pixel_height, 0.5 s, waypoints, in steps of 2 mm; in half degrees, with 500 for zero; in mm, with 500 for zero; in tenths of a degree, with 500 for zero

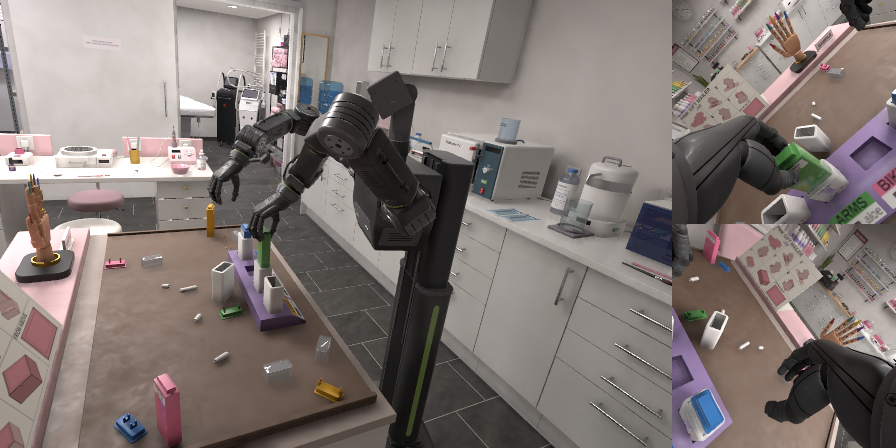R -293 384 1138, 0 100 0, -69 0 -72, 36, tips 12 15 105, 18 63 106, 4 63 106, -11 64 103, -23 65 92. L -148 411 958, -1 100 0, 92 1 39, 18, tips 12 -24 104, 18 -54 105, 4 -54 105, -11 -54 102, -23 -51 92. Base. Camera 1452, 4 35 93, 99 -10 0

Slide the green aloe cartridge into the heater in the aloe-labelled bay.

R225202533503461504518t500491500i500509500m500509500r500509500l500508500 L262255489500500500486t501480493i500512496m500506497r501504499l500500500 B500500500
